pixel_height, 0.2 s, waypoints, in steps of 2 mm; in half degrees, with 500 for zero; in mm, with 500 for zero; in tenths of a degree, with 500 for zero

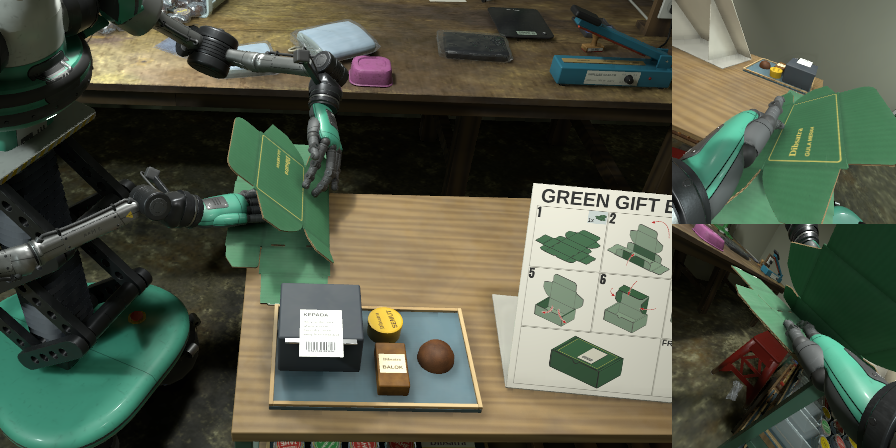R -123 869 1003, 34 92 17, 83 -38 41, 31, tips 56 104 74, 28 146 93, 5 155 101, -17 146 96, -40 122 85. L -37 757 1070, -61 65 -45, -61 -1 79, 0, tips 56 -104 74, 20 -101 126, -6 -108 126, -15 -102 123, -35 -113 96. Base. Camera 1639, 4 64 77, 100 -6 0

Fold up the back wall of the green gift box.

R244238379497499506485t501500500i499498503m504488512r500497503l501500501 L299163445491490523501t500500500i501496499m496510501r503494499l500498498 B500500500
